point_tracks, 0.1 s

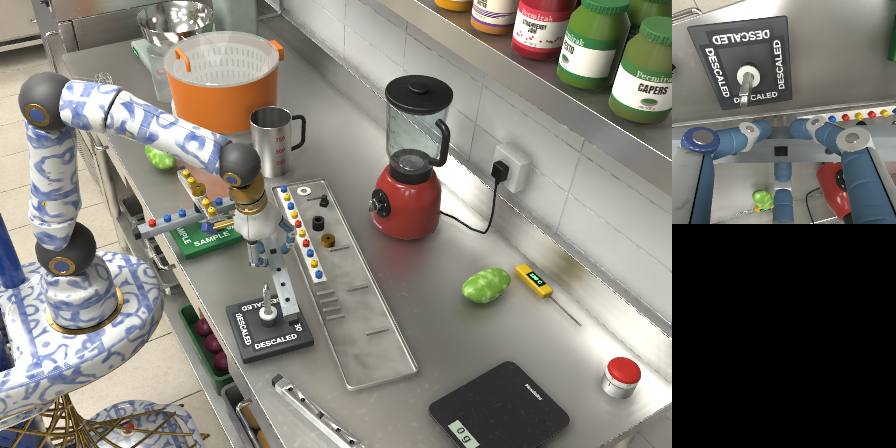R -133 55 1341, 12 62 78, 26 -78 58, 30, tips 0 -22 144, 16 5 145, -27 14 147. Base. Camera 1107, 2 -76 -65
0: (254.4, 212.5, 1.248)
1: (263.3, 261.2, 1.327)
2: (271.3, 240.8, 1.356)
3: (0.000, -0.022, 0.144)
4: (0.016, 0.005, 0.145)
5: (-0.027, 0.014, 0.147)
base: (0.000, 0.000, 0.000)

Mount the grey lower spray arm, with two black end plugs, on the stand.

0: (252.0, 222.5, 1.243)
1: (258.4, 273.6, 1.314)
2: (263.3, 260.2, 1.339)
3: (0.000, -0.019, 0.143)
4: (0.008, 0.006, 0.142)
5: (-0.014, 0.008, 0.142)
